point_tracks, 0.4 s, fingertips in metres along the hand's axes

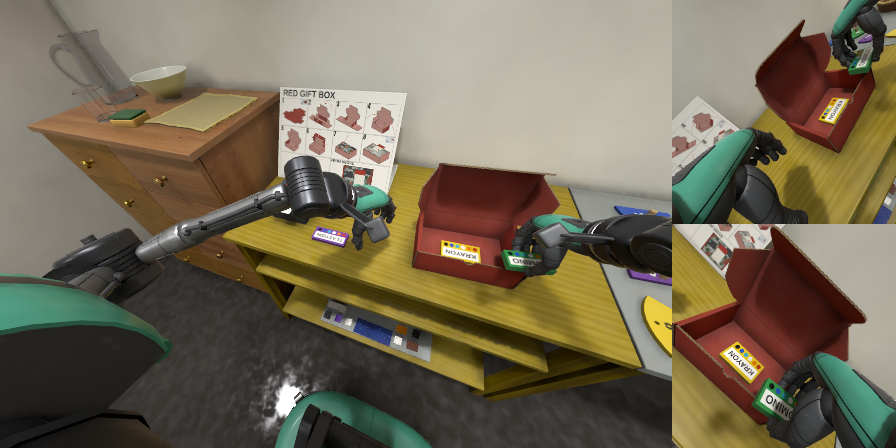R 364 67 430, 8 66 74, 15 -75 65, 34, tips 15 21 124, 21 70 125, 4 71 125, -13 70 122, -27 68 109. L 78 14 469, 17 61 78, -70 63 -34, 75, tips 15 -2 124, 21 -92 126, 4 -91 126, -12 -92 122, -27 -93 107. Base. Camera 1222, -8 -67 -74
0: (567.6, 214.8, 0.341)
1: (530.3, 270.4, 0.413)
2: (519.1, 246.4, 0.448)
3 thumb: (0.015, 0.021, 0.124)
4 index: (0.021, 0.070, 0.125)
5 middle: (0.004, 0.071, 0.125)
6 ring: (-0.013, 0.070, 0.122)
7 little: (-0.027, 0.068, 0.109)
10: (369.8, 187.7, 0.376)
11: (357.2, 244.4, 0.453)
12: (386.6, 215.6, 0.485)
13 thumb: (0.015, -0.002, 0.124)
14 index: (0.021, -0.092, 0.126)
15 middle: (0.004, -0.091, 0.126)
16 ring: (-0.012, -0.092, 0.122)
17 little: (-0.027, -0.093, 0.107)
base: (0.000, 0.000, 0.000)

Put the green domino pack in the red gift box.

0: (511.1, 195.1, 0.383)
1: (485.0, 245.7, 0.459)
2: (480.3, 230.9, 0.485)
3 thumb: (0.015, 0.033, 0.122)
4 index: (0.021, 0.064, 0.124)
5 middle: (0.004, 0.069, 0.124)
6 ring: (-0.012, 0.067, 0.122)
10: (369.8, 187.7, 0.376)
11: (357.3, 244.3, 0.453)
12: (386.6, 215.6, 0.485)
15 middle: (0.004, -0.092, 0.126)
16 ring: (-0.012, -0.093, 0.122)
